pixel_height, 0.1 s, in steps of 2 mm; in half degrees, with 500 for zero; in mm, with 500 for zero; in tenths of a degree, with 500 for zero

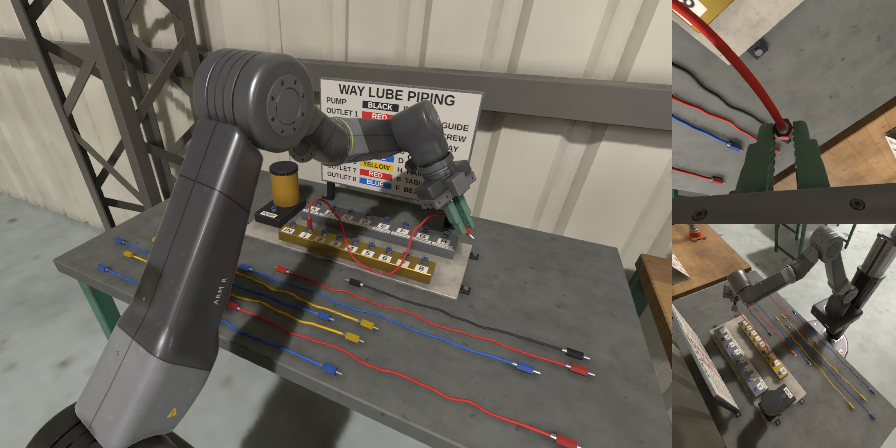R 261 387 610, 48 85 -22, 78 -30 55, 13. Base. Camera 1356, 0 53 85, 100 0 0

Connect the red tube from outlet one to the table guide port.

R447215487514511506487 B500500500
